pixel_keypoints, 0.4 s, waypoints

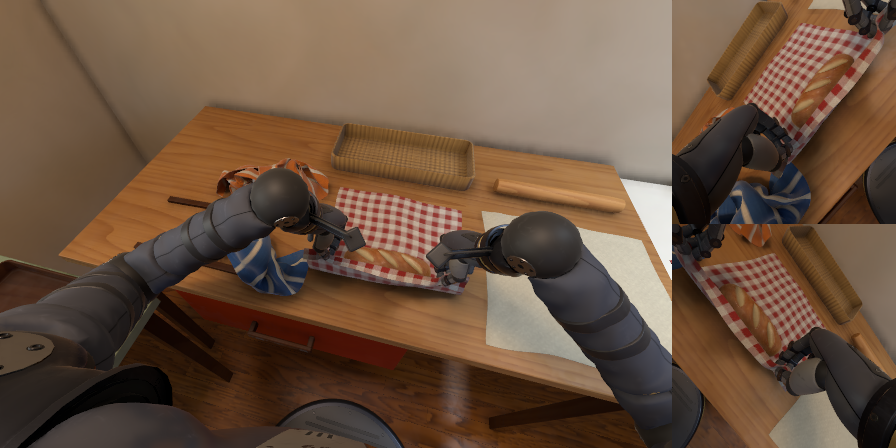R 201 100 526, 2 75 66, -11 -66 74, 0, tips 17 45 122, 22 58 126, 4 56 125, -12 52 122, -28 53 109. L -19 57 559, -10 72 69, -54 54 -64, 0, tips 16 -45 122, 19 -59 126, 4 -54 124, -12 -51 121, -27 -53 110. Base. Head 15 52. Camera 1408, 0 -62 -79

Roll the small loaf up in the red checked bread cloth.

R626488538611568529607556529t501519491i499483493m500493497r500501500l500500500 L499455535489531527495523527t502480490i500517494m501504498r500500500l500500500 B500500500
